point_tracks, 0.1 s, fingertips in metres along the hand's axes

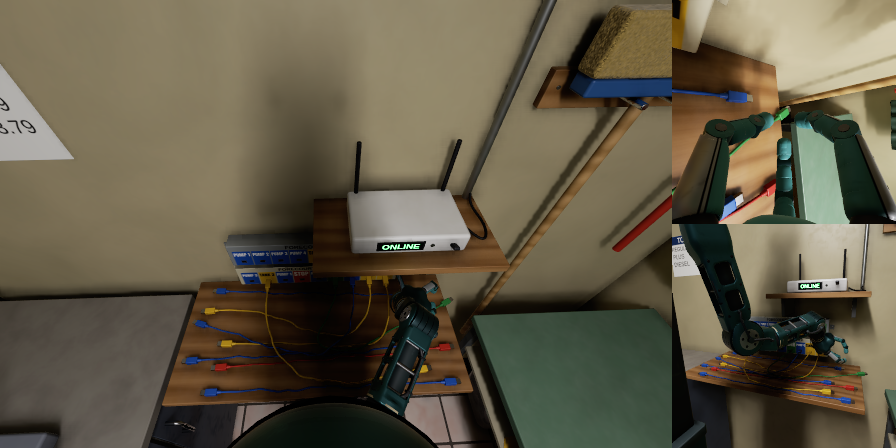R 265 210 831, 63 3 78, 77 8 -63, 30, tips 0 -23 153, 20 12 153, -20 12 152. Base. Camera 1733, 0 -68 -73
0: (408.9, 303.6, 0.738)
1: (418.5, 293.8, 0.847)
2: (435.4, 297.9, 0.815)
3 thumb: (0.000, -0.023, 0.153)
4 index: (0.020, 0.012, 0.153)
5 middle: (-0.020, 0.012, 0.152)
base: (0.000, 0.000, 0.000)

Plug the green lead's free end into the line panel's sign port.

0: (416.1, 301.7, 0.757)
1: (426.1, 297.4, 0.863)
2: (442.5, 303.2, 0.829)
4 index: (0.021, 0.012, 0.153)
